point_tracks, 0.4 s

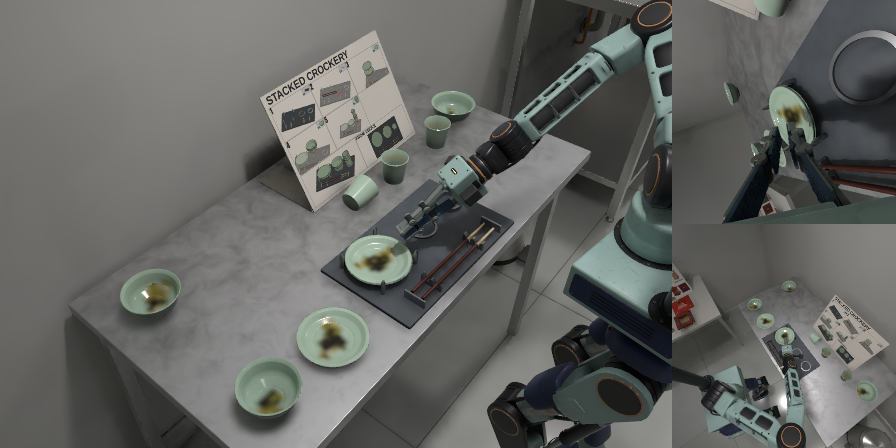R 154 11 1371, -75 65 16, 53 43 73, 13. Base. Camera 1041, -2 -73 -69
0: (450.2, 191.4, 1.352)
1: (403.4, 224.8, 1.359)
2: (410.3, 231.3, 1.383)
base: (0.000, 0.000, 0.000)

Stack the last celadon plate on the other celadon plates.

0: (421.6, 202.6, 1.295)
1: (371.0, 234.8, 1.303)
2: (379.5, 242.5, 1.329)
